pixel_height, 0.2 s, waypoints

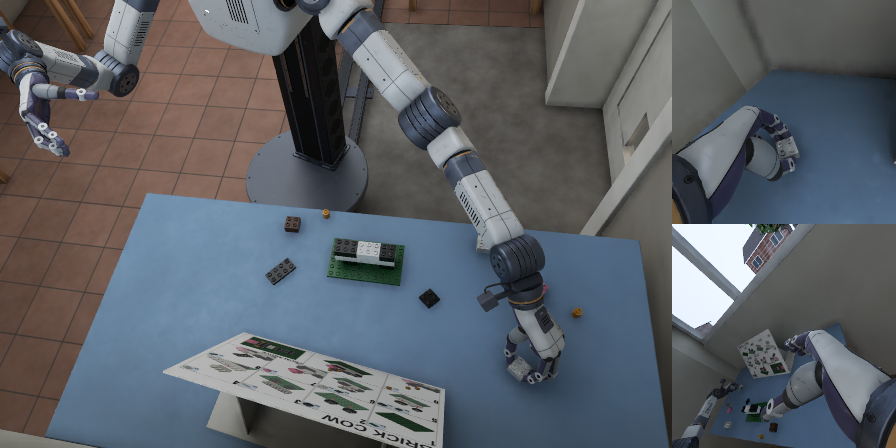R -548 662 642, 93 19 -30, -31 3 -95, 96, tips 15 -12 123, 21 106 124, 4 106 125, -13 107 122, -28 104 102. L 259 978 246, -22 93 -30, -67 8 74, 26, tips 15 -27 124, 23 -68 125, 6 -68 125, -10 -40 63, -21 -39 58. Base. Camera 1002, -8 86 51, 100 9 0

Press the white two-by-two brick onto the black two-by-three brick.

R075118341 L513357046500505500485t503473490i498515496m500514495r500500498l501500498 B500500500
